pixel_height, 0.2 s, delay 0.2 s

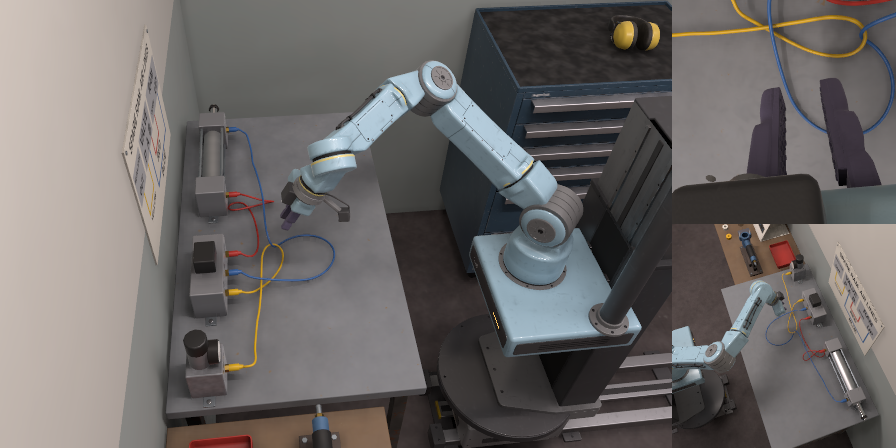R -84 958 891, -48 87 -8, -12 3 99, 21. Camera 1143, 1 73 68, 100 -2 0

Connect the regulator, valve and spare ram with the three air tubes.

done
